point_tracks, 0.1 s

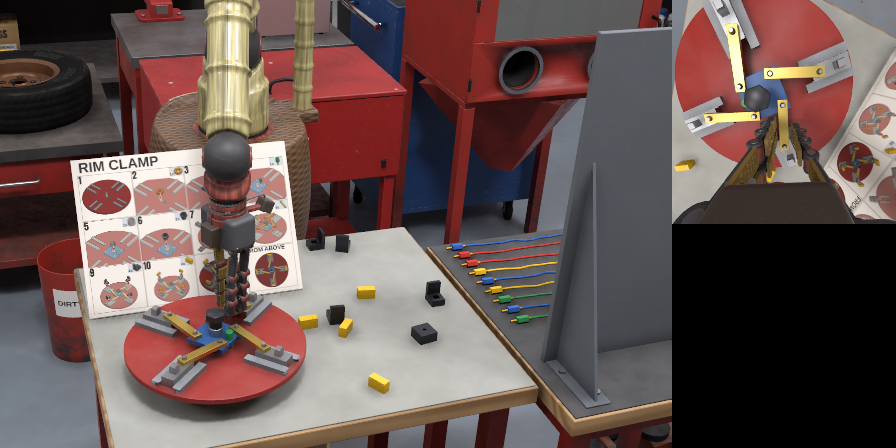R -190 134 1725, -4 88 47, -69 -37 62, 23. Base. Camera 1041, 4 -88 -47
0: (227.2, 239.6, 1.668)
1: (235.6, 303.6, 1.711)
2: (220.3, 293.4, 1.738)
base: (0.000, 0.000, 0.000)

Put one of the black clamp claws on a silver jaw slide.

0: (242.2, 226.6, 1.678)
1: (253.5, 293.1, 1.715)
2: (231.2, 278.2, 1.755)
